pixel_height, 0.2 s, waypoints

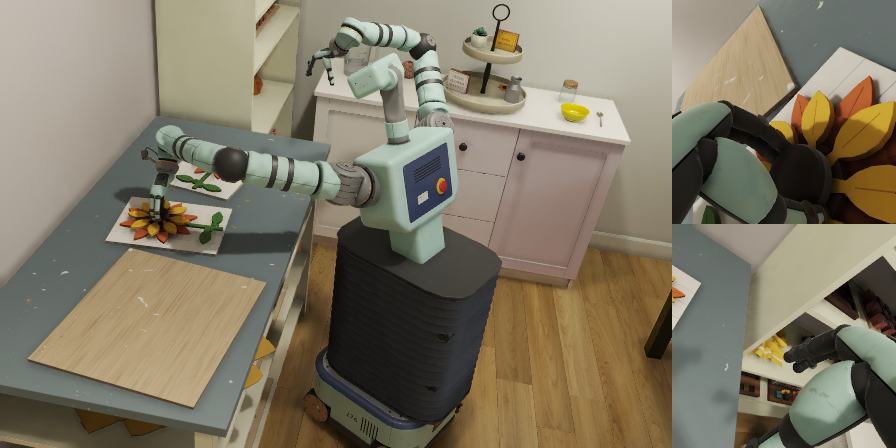R 36 874 2135, 0 100 0, -77 0 64, 81, tips 13 -10 103, 18 89 104, 3 90 105. L -393 1126 1661, 0 100 -1, 7 1 100, 46, tips 13 -9 105, 17 -67 105, 3 -67 105. Base. Camera 1173, 6 56 83, 100 -10 0

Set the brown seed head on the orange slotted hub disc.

R319077299500500500500t500500500 L158211045500500500486t502466492i499522495m501513497 B500500500
